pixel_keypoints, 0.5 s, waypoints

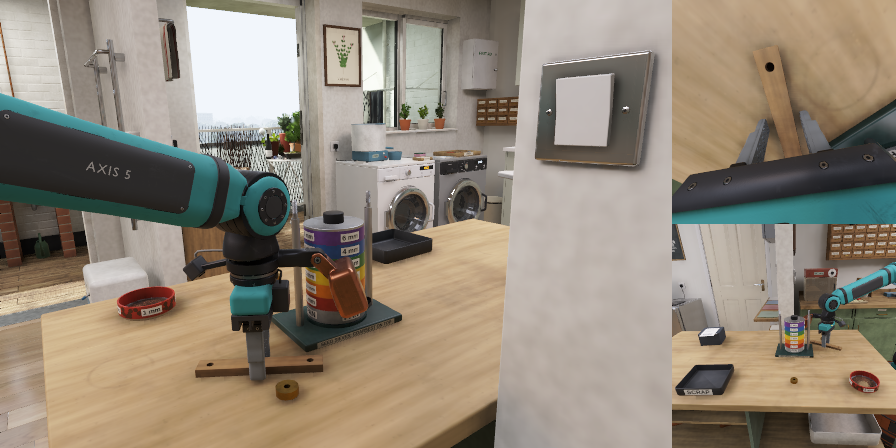R -106 191 613, 2 97 23, -4 -23 97, 44. Base. Camera 342, -2 -97 -23

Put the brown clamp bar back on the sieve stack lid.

R418583501423711530426694474
